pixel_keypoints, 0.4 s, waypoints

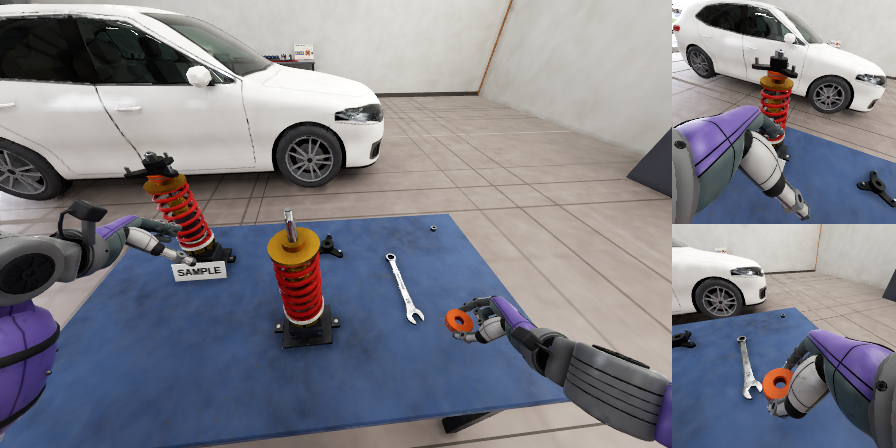R 264 205 469, -46 46 76, 51 -56 65, 29, tips 16 17 124, 15 77 126, 7 45 63, -10 43 56. L -306 39 442, 49 31 82, 66 48 -58, 96, tips 15 12 123, 21 -105 124, 4 -106 126, -12 -107 122. Base. Camera 1267, 0 -76 -65

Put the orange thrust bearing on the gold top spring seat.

R646541336582595354584574345t500514498i502485498r500500500 L263500500t499501500i500499499m500499500 B500500500
